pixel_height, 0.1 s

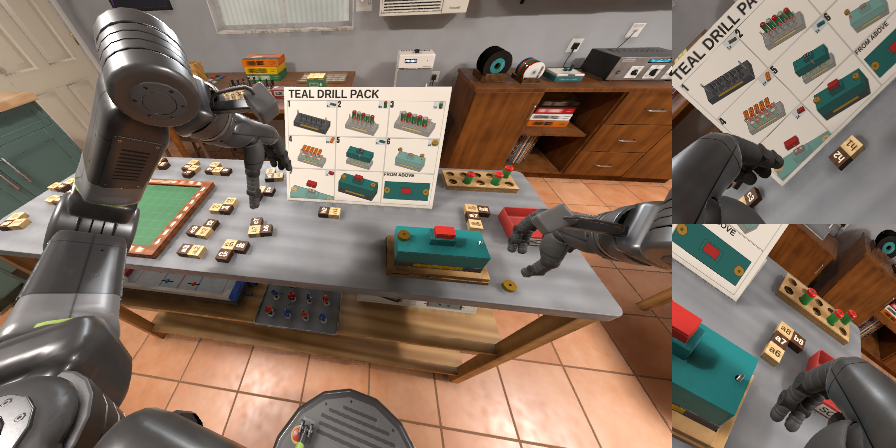R 319 344 226, 0 100 0, 22 0 98, 35, tips 15 22 124, 23 72 126, 7 72 125, -10 40 66, -21 39 60. L -130 246 341, 0 100 0, -31 -1 -95, 96, tips 15 12 123, 21 -106 124, 4 -106 125, -13 -107 122, -28 -104 102. Base. Head 18 40. Camera 414, -3 73 68, 100 4 0

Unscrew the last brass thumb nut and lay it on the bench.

R510245091500539500501t500500500i500500500m500500500r500500500l500500501 L270181167500500500500t500500500m500500500 B500500500
